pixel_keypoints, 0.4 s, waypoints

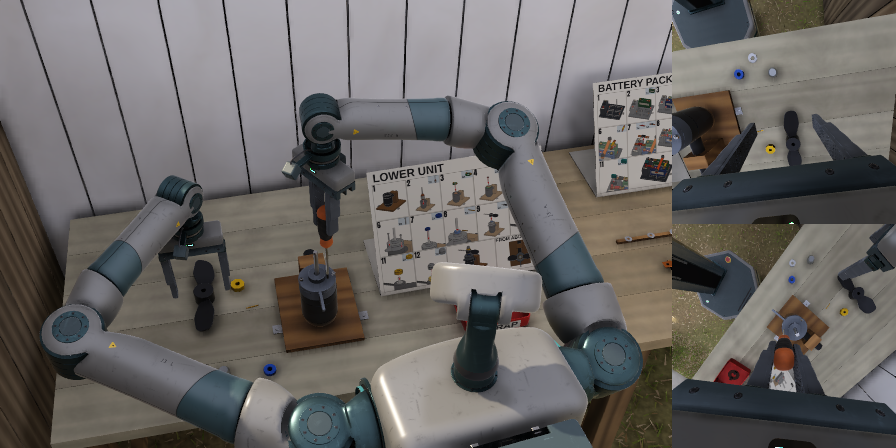R -20 -2 1573, 3 71 70, -66 -51 54, 29. L -287 133 1674, 3 71 70, -98 15 -10, 98. Camera 2287, -3 -71 -70

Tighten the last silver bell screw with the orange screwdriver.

R490418511497484519487486502 L356534500
